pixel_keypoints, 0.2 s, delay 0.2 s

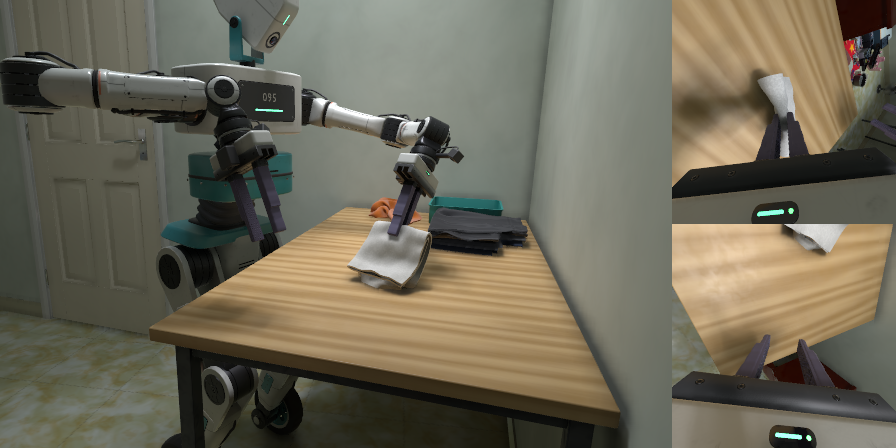R -124 11 805, 32 95 -4, 73 -28 -62, 51. L 134 18 993, -37 90 -22, -54 -40 -74, 12. Base. Camera 1120, 2 -98 -22

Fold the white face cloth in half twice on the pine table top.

R410415500 L581451522561516520565523514 B500500500
